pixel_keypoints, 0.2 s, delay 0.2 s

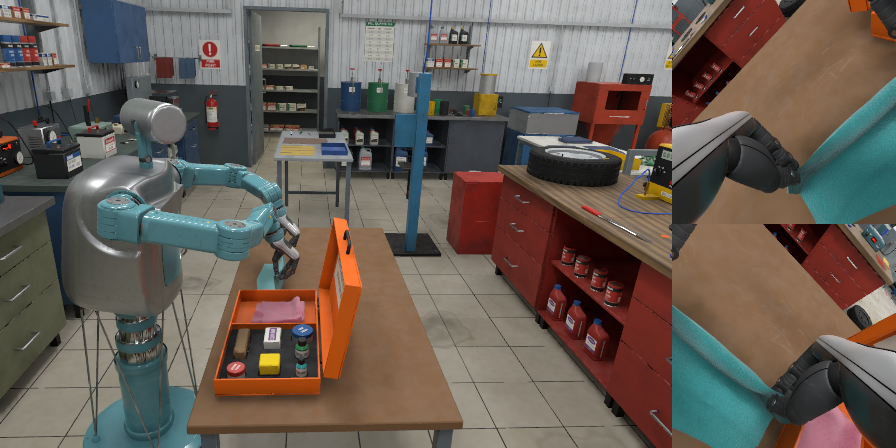R -182 170 1595, -29 91 31, 95 26 15, 0, tips 15 32 124, 19 46 124, 4 47 125. L -195 99 1785, -29 90 31, -95 -26 -15, 0, tips 14 -36 125, 21 -47 125, 4 -47 124. Base. Camera 1580, 3 -94 -34

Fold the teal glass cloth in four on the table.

R469545511456590511462592511t502516495i500490496m500496498 L468512510457553510462555510t502480493i498510496m500503499
